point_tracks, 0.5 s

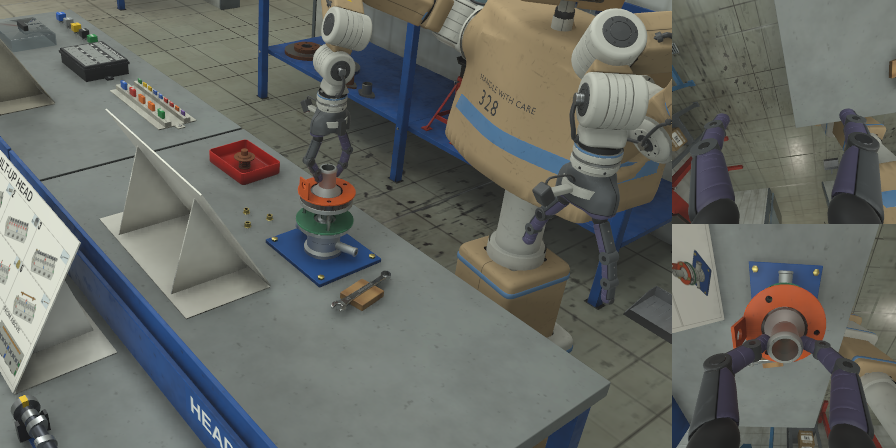R -17 -105 1593, -6 84 53, 78 -30 55, 30, tips 0 -23 145, 0 24 146. L 312 53 1040, -6 84 53, -50 -49 72, 126, tips 0 75 146, 0 -74 147. Base. Camera 961, 6 -84 -53
0: (329.7, 118.9, 1.529)
1: (316.9, 175.3, 1.579)
2: (336.0, 168.9, 1.607)
3: (0.000, -0.023, 0.145)
4: (0.000, 0.024, 0.146)
10: (587.4, 184.6, 0.976)
11: (529.7, 234.9, 1.092)
12: (607.1, 292.0, 0.988)
13: (0.000, 0.075, 0.146)
14: (0.000, -0.074, 0.147)
base: (0.000, 0.000, 0.000)

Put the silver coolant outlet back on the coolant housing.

0: (329.9, 122.5, 1.533)
1: (319.5, 177.6, 1.587)
2: (332.9, 173.2, 1.607)
3: (0.000, 0.001, 0.135)
4: (0.000, -0.010, 0.131)
10: (587.4, 184.4, 0.976)
11: (529.7, 234.7, 1.092)
12: (607.1, 291.7, 0.988)
